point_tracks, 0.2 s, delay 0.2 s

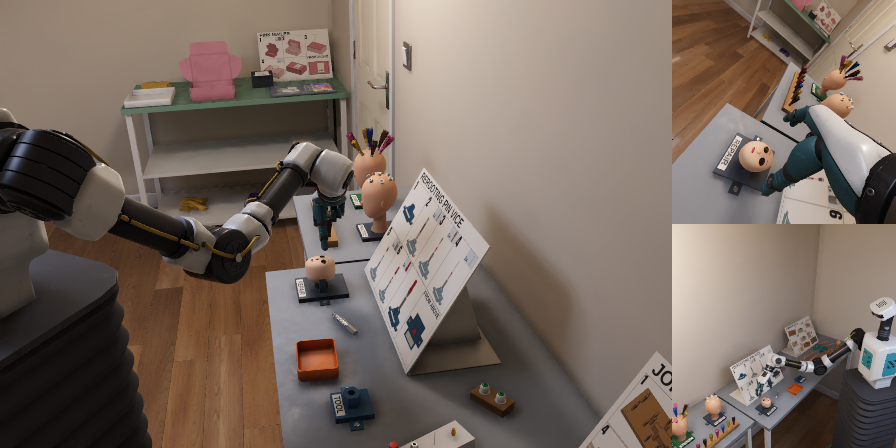R -32 21 1433, 0 89 46, -11 -46 88, 96, tips 15 -12 123, 24 105 124, 6 106 125, -10 40 66, -22 39 60. Base. Camera 778, -4 -90 -42
0: (320.9, 184.6, 1.378)
1: (323.7, 244.2, 1.382)
2: (319.0, 220.7, 1.485)
3: (0.015, -0.012, 0.123)
4: (0.024, 0.105, 0.124)
5: (0.006, 0.106, 0.125)
6: (-0.010, 0.040, 0.066)
7: (-0.022, 0.039, 0.060)
base: (0.000, 0.000, 0.000)

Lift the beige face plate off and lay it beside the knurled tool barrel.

0: (315.9, 191.3, 1.389)
1: (321.7, 250.4, 1.389)
2: (315.5, 228.3, 1.493)
5: (0.005, 0.106, 0.125)
6: (-0.010, 0.041, 0.066)
7: (-0.021, 0.039, 0.060)
